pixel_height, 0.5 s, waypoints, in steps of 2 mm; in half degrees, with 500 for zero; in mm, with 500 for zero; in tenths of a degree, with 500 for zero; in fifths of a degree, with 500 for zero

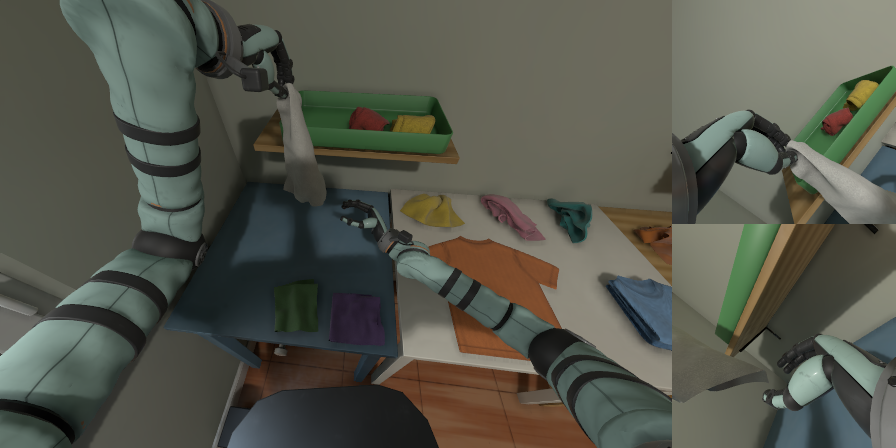R 28 414 398, -98 -17 12, 12 0 99, 35, tips 13 15 104, 18 63 105, 3 64 105. L -83 132 398, 17 87 46, -30 49 -81, 0, tips 14 -35 103, 19 -47 105, 4 -46 104. Base. Head -3 41. Camera 1354, 0 76 65, 100 -1 0

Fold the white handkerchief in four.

R345211470500500500499t500500500i500500500m500500500 L280090611499528500501t500486494i499510496m499503499 B501500501
